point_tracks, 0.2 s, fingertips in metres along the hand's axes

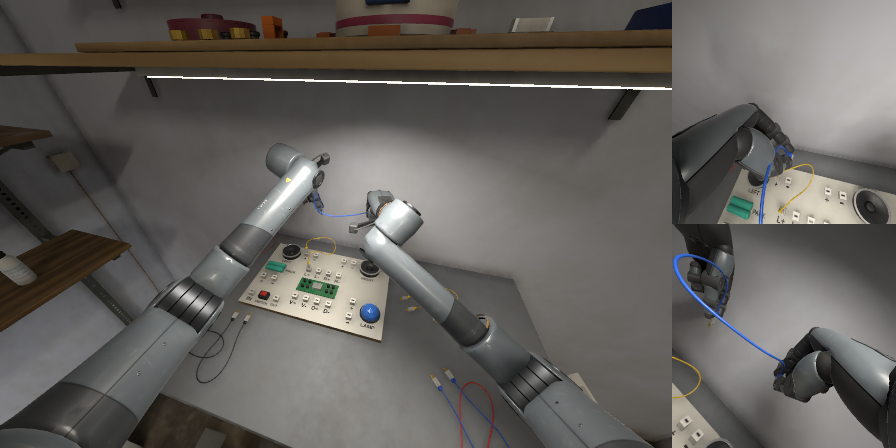R 105 -23 662, -1 40 92, -2 -92 40, 0, tips 17 37 124, 24 53 126, 6 42 121, -14 43 56. L -54 -56 714, 42 73 53, 30 44 -84, 0, tips 13 -37 123, 24 -51 124, 6 -45 64, -14 -42 57. Base. Head 0 36. Camera 1472, 0 -81 -59
0: (378.3, 194.0, 0.552)
1: (371.0, 218.2, 0.658)
2: (370.4, 212.1, 0.666)
3 thumb: (0.017, 0.037, 0.124)
4 index: (0.024, 0.053, 0.126)
5 middle: (0.006, 0.042, 0.121)
6 ring: (-0.014, 0.043, 0.056)
10: (299.2, 173.2, 0.650)
11: (318.9, 206.5, 0.705)
12: (317.4, 204.2, 0.722)
13 thumb: (0.013, -0.037, 0.123)
14 index: (0.024, -0.051, 0.124)
15 middle: (0.006, -0.045, 0.064)
16 ring: (-0.014, -0.042, 0.057)
base: (0.000, 0.000, 0.000)
head: (0.002, 0.629)

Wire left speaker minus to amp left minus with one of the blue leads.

0: (379.6, 194.2, 0.550)
1: (372.0, 218.4, 0.656)
2: (371.4, 212.3, 0.664)
3 thumb: (0.023, 0.063, 0.113)
4 index: (0.022, 0.031, 0.116)
5 middle: (0.006, 0.036, 0.116)
6 ring: (-0.013, 0.042, 0.056)
10: (299.9, 172.8, 0.647)
11: (319.6, 206.3, 0.703)
12: (318.0, 203.9, 0.719)
13 thumb: (0.019, -0.054, 0.117)
14 index: (0.023, -0.036, 0.117)
16 ring: (-0.013, -0.043, 0.057)
base: (0.005, 0.000, 0.029)
